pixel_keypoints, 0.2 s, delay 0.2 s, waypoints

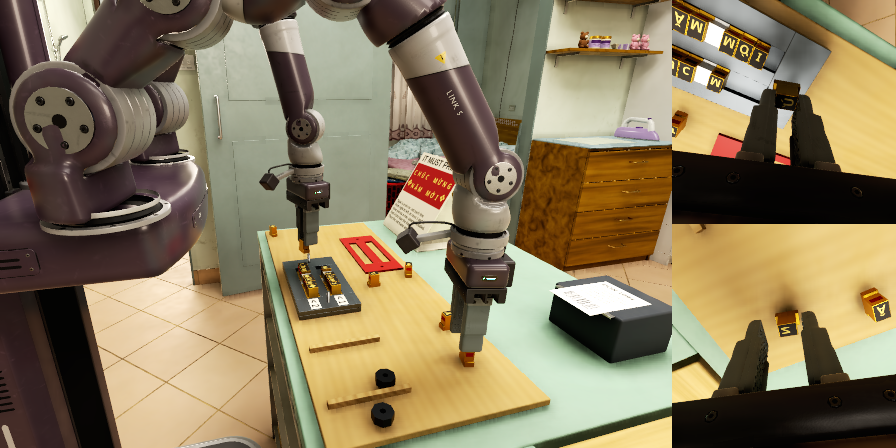R 179 151 528, 0 95 32, -1 -32 95, 32. L -59 27 797, -1 94 33, -52 -29 80, 17. Base. Camera 375, 0 -95 -32

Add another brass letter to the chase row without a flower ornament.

R638541500634678500622645500 L480436482476521466485522500 B500500499
